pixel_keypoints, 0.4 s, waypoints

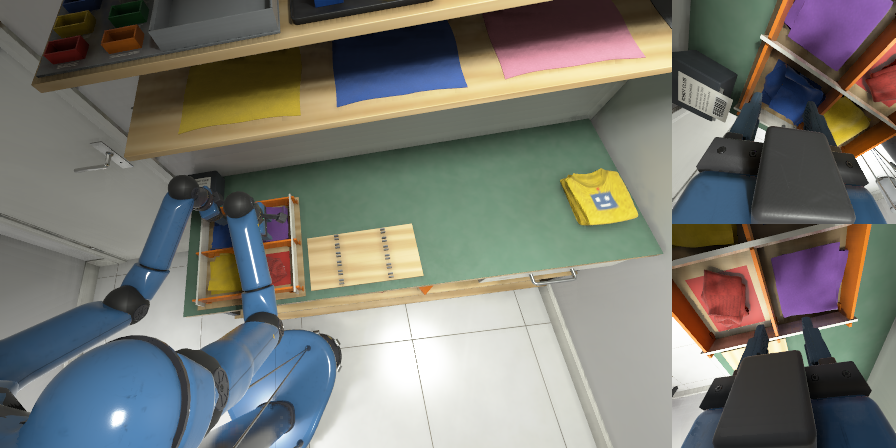R -226 16 1005, 10 28 95, -11 -95 29, 50. L -383 -37 1034, 9 25 96, 44 86 -26, 60. Base. Camera 1044, -11 -38 -92

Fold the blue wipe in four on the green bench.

R412485501428517501424488501 L362467497384497499378470496 B500500500
